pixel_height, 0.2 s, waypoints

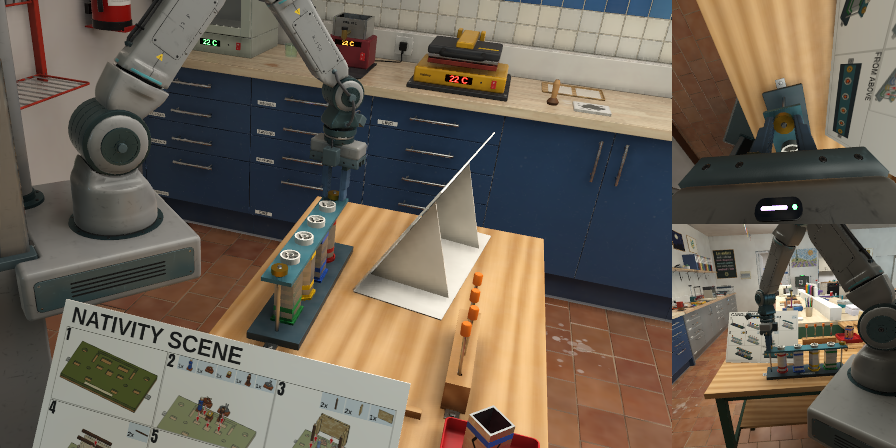R 41 564 1277, 0 100 0, 91 0 -42, 28. Base. Camera 714, 3 45 89, 100 -8 0

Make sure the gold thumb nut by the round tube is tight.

R334192150500534500472 B500500500
